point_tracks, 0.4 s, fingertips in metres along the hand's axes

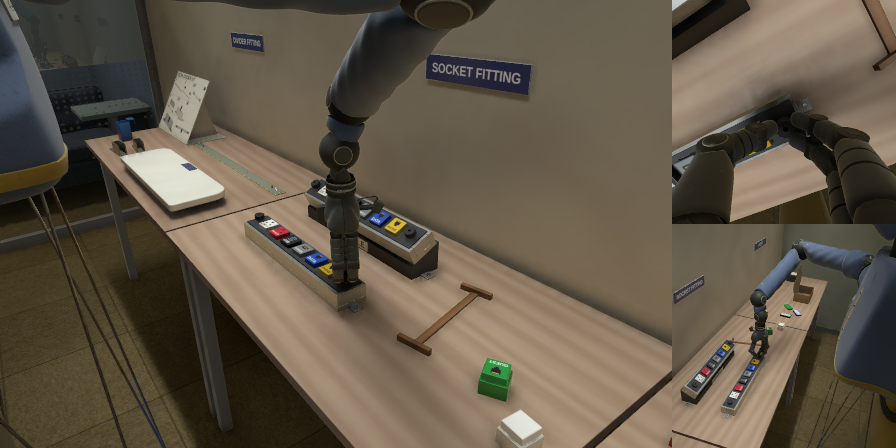R 17 98 1047, 4 90 44, 8 43 -90, 14, tips 0 -19 176, 15 18 177, -15 17 177. Base. Camera 1396, -4 -90 -43
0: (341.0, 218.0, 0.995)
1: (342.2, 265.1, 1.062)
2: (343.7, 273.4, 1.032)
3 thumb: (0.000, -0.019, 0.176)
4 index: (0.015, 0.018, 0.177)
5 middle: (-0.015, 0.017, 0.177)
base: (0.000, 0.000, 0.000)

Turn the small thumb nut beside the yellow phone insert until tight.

0: (341.4, 218.3, 0.994)
1: (346.5, 267.8, 1.052)
2: (340.3, 271.7, 1.039)
3 thumb: (0.000, 0.001, 0.167)
4 index: (0.015, 0.003, 0.172)
5 middle: (-0.015, 0.004, 0.171)
